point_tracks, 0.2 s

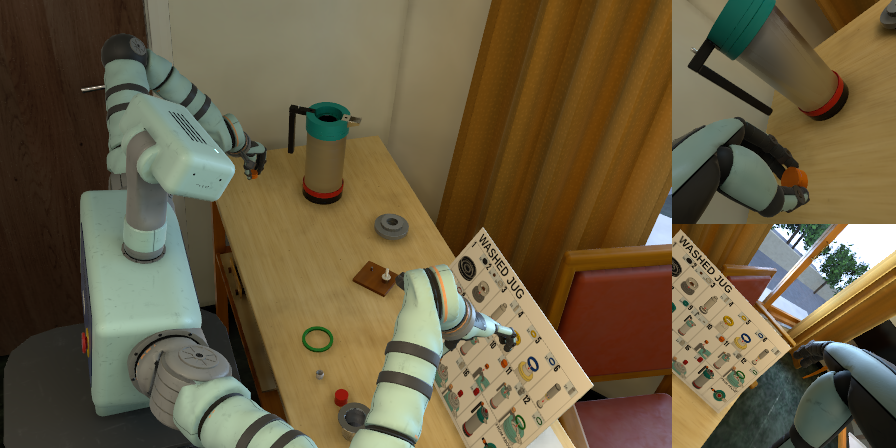R 202 202 1140, -7 74 67, 95 -16 28, 81, tips 13 -26 94, 18 105 94, 3 106 95. L -207 -131 1860, -11 70 70, -56 54 -63, 17, tips 12 -22 105, 18 -51 106, 3 -51 105. Base. Camera 1290, 7 -74 -67
0: (481.3, 301.8, 1.060)
1: (435.8, 360.3, 1.126)
2: (494.0, 346.8, 1.154)
3: (0.013, -0.026, 0.094)
4: (0.018, 0.105, 0.094)
5: (0.003, 0.106, 0.095)
10: (254.7, 133.9, 1.775)
11: (248.6, 174.8, 1.848)
12: (257.7, 167.6, 1.871)
13: (0.012, -0.022, 0.105)
14: (0.018, -0.051, 0.106)
15: (0.003, -0.051, 0.105)
base: (0.000, 0.000, 0.000)

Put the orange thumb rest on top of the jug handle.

0: (481.2, 301.7, 1.060)
1: (435.6, 360.2, 1.126)
2: (493.9, 346.7, 1.154)
3: (0.013, -0.027, 0.094)
4: (0.018, 0.106, 0.094)
10: (262.6, 113.2, 1.760)
11: (258.0, 154.0, 1.837)
12: (263.3, 149.7, 1.851)
13: (0.014, -0.032, 0.102)
14: (0.018, -0.043, 0.103)
15: (0.003, -0.048, 0.104)
